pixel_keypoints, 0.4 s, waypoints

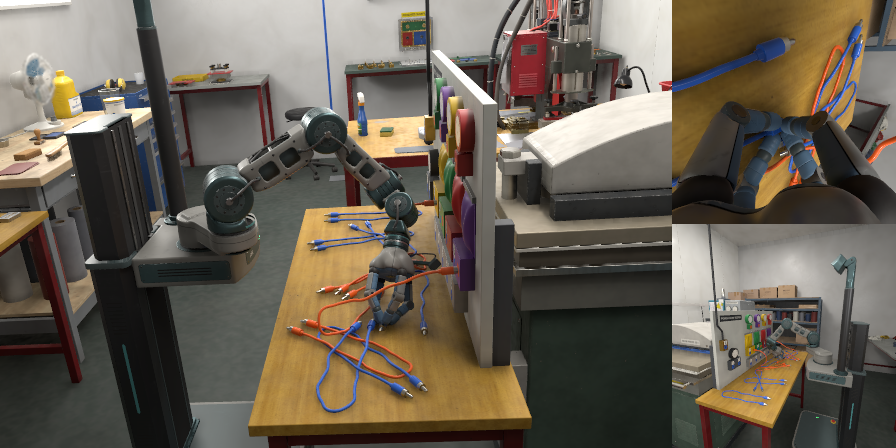R 108 208 1380, -19 92 -34, -87 -31 -38, 6, tips 0 -17 154, 8 0 156, 0 8 157, -19 0 155. Base. Camera 1522, -7 -93 -36

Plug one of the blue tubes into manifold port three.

R553557499549633498541631500t500522486i461500464m500461464r536500473 B500500500
